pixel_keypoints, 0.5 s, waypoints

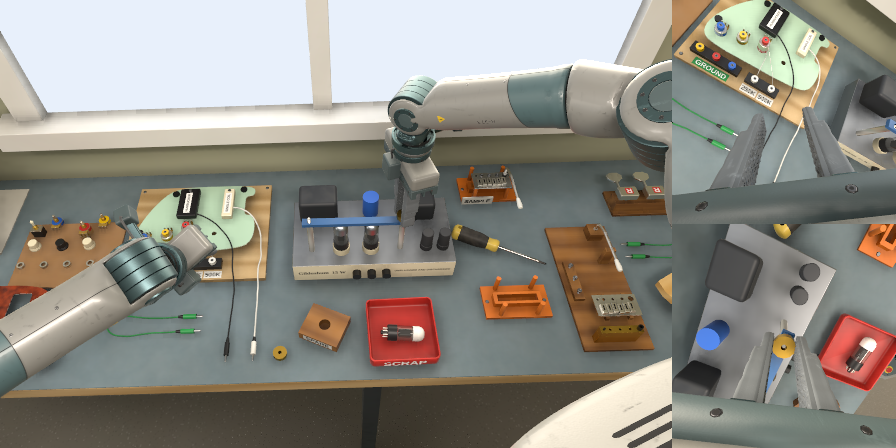R 129 -20 1012, 3 61 79, 29 75 -59, 24. L -240 61 928, 2 0 100, 75 -66 -1, 44. Base. Camera 957, -3 -61 -79

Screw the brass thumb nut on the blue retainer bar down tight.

R571417500566476493566489507 L340558500 B500500500
